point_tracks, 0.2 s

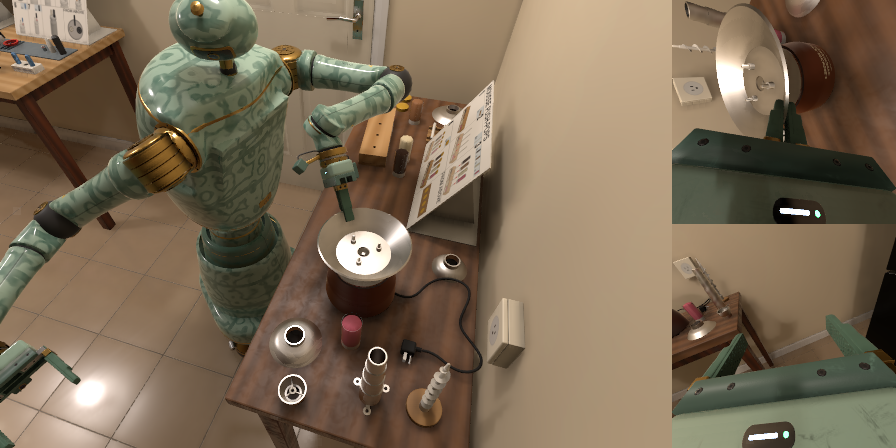R -508 317 638, 84 50 -22, -53 65 -54, 110. L 28 -19 847, 26 96 11, -26 -4 96, 4. Base. Camera 792, 0 -67 -74
0: (-5.4, 366.9, 0.664)
1: (73.8, 374.6, 0.674)
2: (0.8, 444.6, 0.603)
10: (333.5, 163.4, 0.834)
11: (345.5, 214.8, 0.858)
12: (348.6, 214.9, 0.835)
base: (0.000, 0.000, 0.000)

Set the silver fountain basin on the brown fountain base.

0: (-5.4, 367.0, 0.664)
1: (73.7, 374.7, 0.674)
2: (0.7, 444.6, 0.603)
10: (333.5, 165.5, 0.838)
11: (345.9, 216.6, 0.860)
12: (348.4, 216.7, 0.841)
